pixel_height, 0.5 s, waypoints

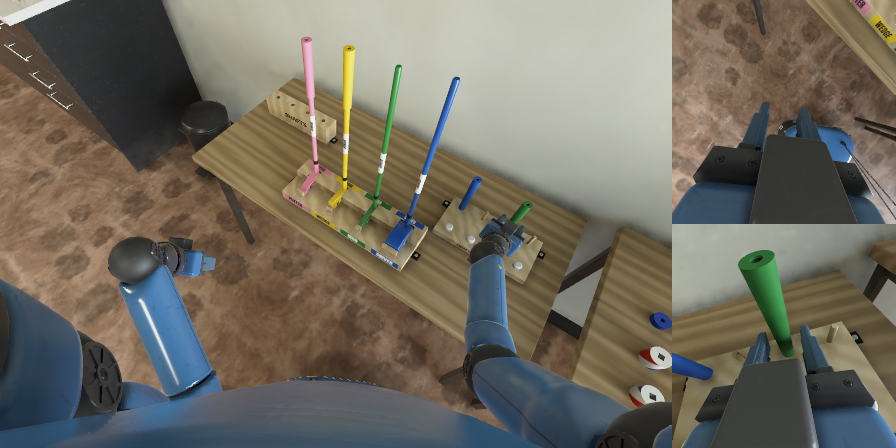R 501 812 493, 63 42 65, 72 1 -69, 45. L -308 684 317, 5 91 41, 99 0 -11, 40. Base. Camera 872, 0 85 52, 100 0 0

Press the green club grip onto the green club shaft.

R509223062500500500460 L199261188 B500500500
